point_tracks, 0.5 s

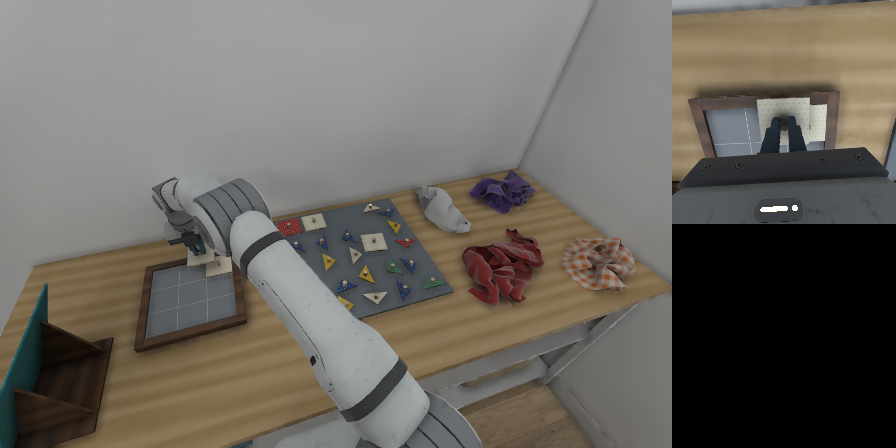R -400 77 937, -3 65 76, 94 -23 24, 11. Base. Camera 1577, 0 -73 -68
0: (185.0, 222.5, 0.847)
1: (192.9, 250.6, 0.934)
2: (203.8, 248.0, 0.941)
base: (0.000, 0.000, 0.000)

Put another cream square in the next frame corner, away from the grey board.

0: (145.4, 239.8, 0.821)
1: (159.2, 266.6, 0.909)
2: (166.8, 264.7, 0.914)
